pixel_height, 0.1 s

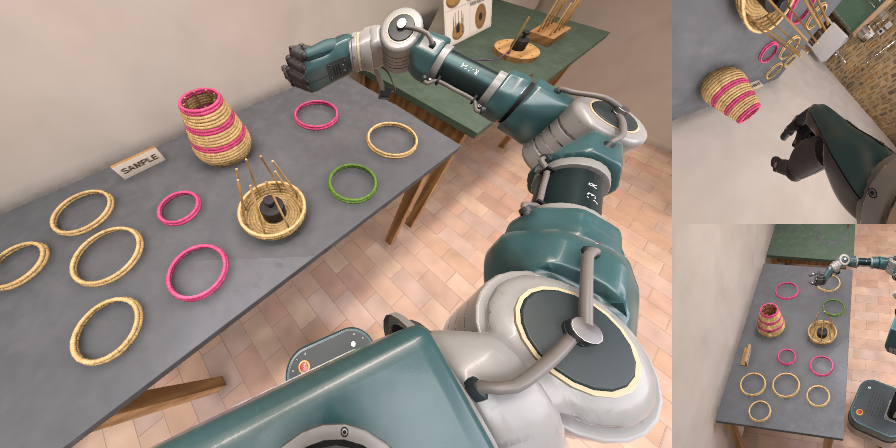R -90 238 539, -73 4 68, -63 32 -70, 17, tips 15 25 124, 15 69 125, 6 43 74, -10 40 66, -21 39 60. Base. Camera 535, 0 86 50, 100 0 0

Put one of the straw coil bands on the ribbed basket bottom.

R304065284481521521501t500500501i500500500m500500500r500500500 B500500500
